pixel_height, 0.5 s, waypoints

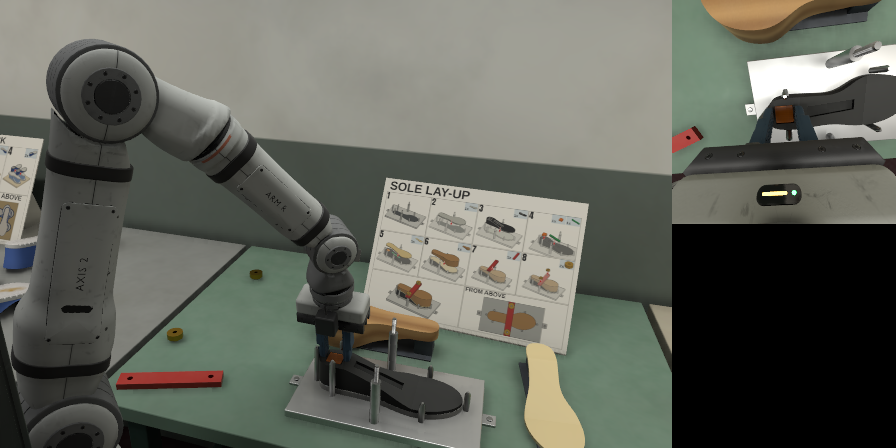R 10 551 782, 6 98 20, 95 0 -30, 31. Base. Camera 631, 1 38 93, 100 -2 0

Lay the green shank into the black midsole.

R337306129511494485504
